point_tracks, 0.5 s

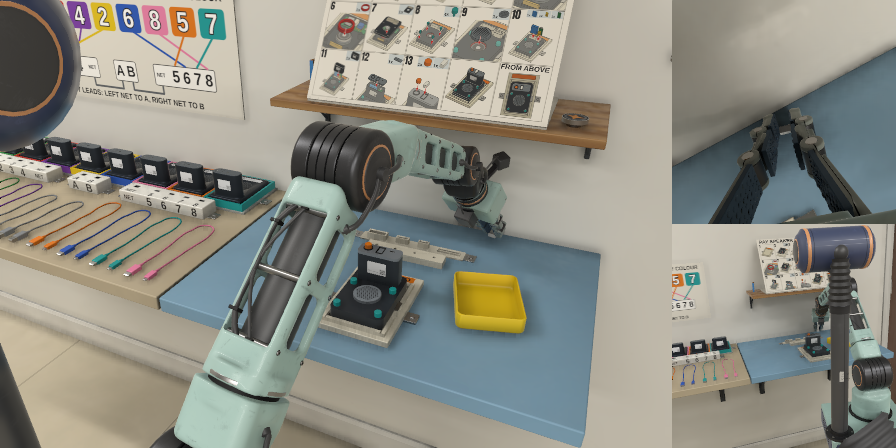R 324 7 1127, 45 37 81, 76 31 -57, 15. Base. Camera 578, -1 -88 -48
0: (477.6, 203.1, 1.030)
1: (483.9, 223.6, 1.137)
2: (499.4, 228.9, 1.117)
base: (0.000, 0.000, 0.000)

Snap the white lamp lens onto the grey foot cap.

0: (428.7, 192.6, 0.977)
1: (459.0, 222.7, 1.057)
2: (465.2, 227.3, 1.041)
